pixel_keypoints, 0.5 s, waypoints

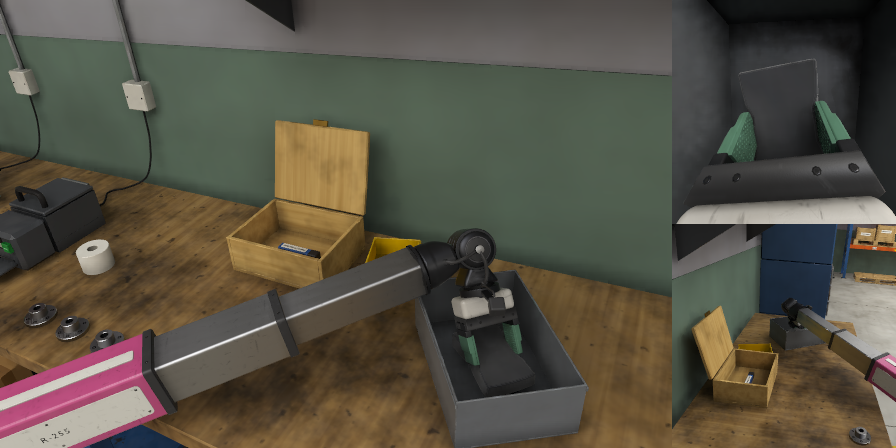R 276 223 1005, 21 98 -1, -96 21 -18, 71. Camera 795, -9 -85 -52

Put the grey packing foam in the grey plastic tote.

R639604513675694512632712513
